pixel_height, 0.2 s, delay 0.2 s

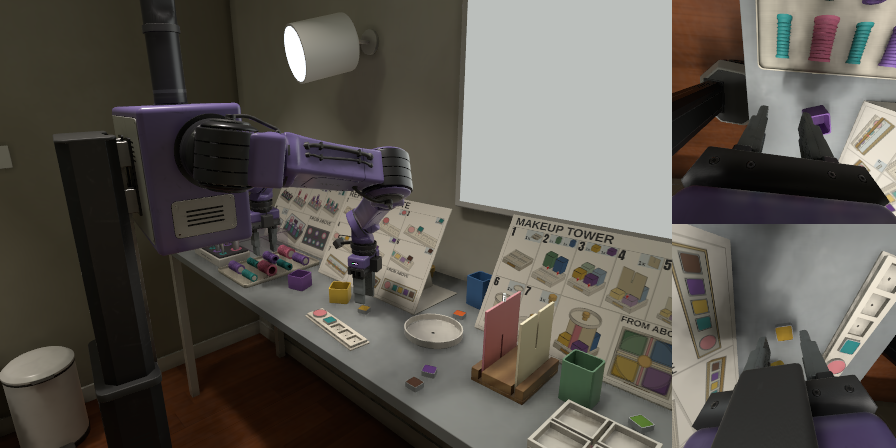R 58 520 1100, 0 100 0, -51 0 -86, 44. L -233 438 1277, 0 100 0, 84 0 54, 44. Base. Camera 570, -1 28 96, 100 4 0

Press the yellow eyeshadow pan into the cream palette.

R363302026500505500500 L264248132500500500500 B500500500
